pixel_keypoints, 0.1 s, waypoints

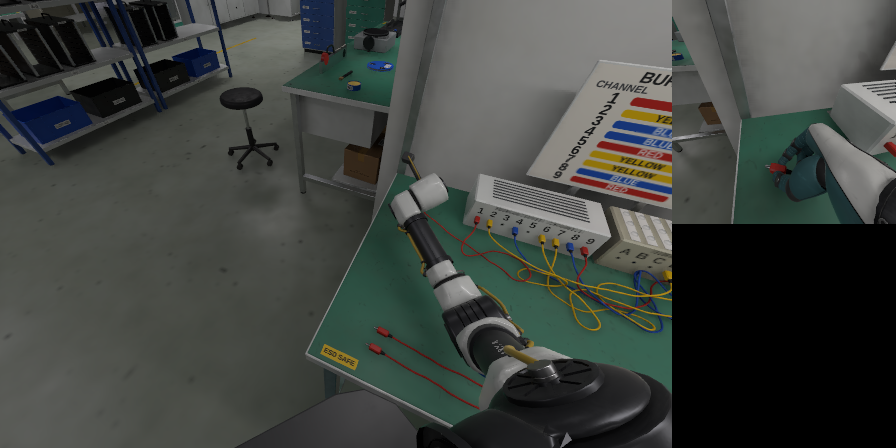R 230 -82 866, -35 24 91, 82 -40 42, 1, tips 15 36 124, 16 59 125, 7 45 63, -10 43 56, -22 42 51. Base. Head -25 44. Camera 1435, 2 -69 -73

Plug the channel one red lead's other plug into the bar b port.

R601430422573458435576456430t502514495i503485495m500500500r500500500l500500500 B500500500 E505500
